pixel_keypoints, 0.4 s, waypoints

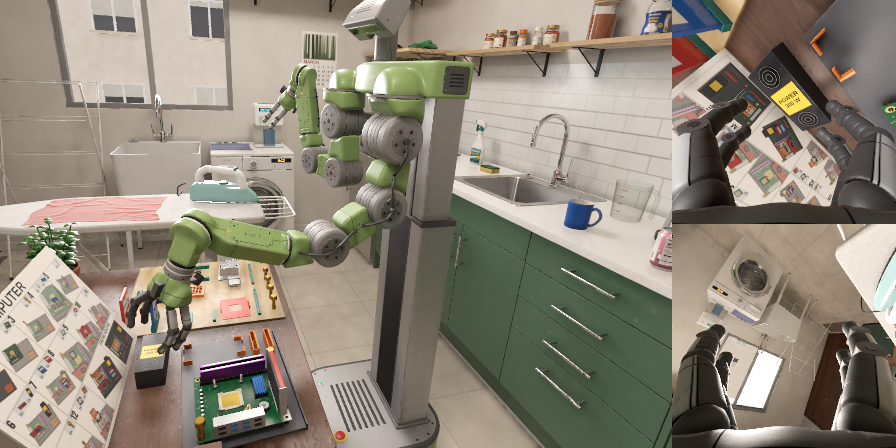R -233 -455 1679, -47 34 81, -56 59 -57, 126, tips 18 -74 147, 18 74 147, -18 74 147, -18 -74 147. L -400 238 879, -43 88 19, 82 47 -33, 87, tips 18 55 147, 18 -49 146, -18 -48 146, -18 49 147. Base. Camera 1381, 4 -94 -34

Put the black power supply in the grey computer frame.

R454311500t500500500i500500500r500500500 L316588483336663526294658472t500486500i500508500m500508500r500491500 B500500500
